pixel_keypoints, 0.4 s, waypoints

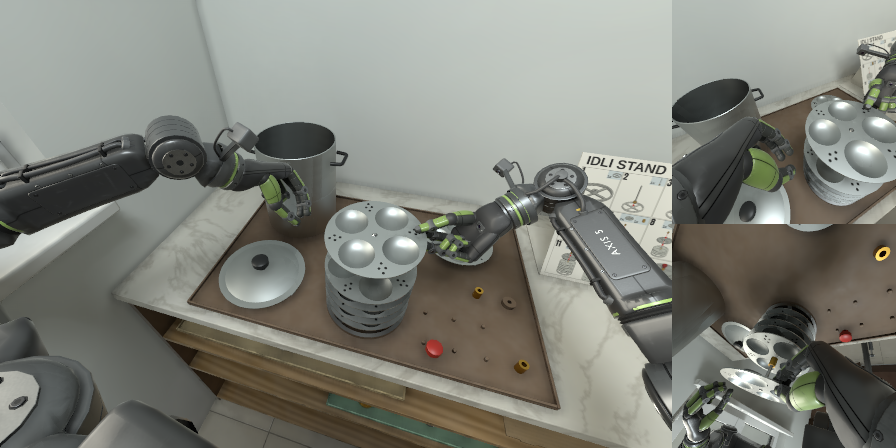R 152 15 507, -99 1 -12, -7 76 65, 0, tips 15 40 124, 24 50 126, 7 52 125, -10 43 56, -22 42 51. L -69 -17 521, 45 77 45, -40 62 -67, 12, tips 15 -34 124, 24 -60 125, 6 -60 125, -10 -40 66, -22 -39 59. Base. Camera 1441, 0 -73 -68

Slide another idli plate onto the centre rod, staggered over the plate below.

R647504487587496479583512487t508539477i493480490m498484490r499499501l500500500 L425400499457494496467475503t500500500i500500500m500500500r500500499l501500500 B500499500
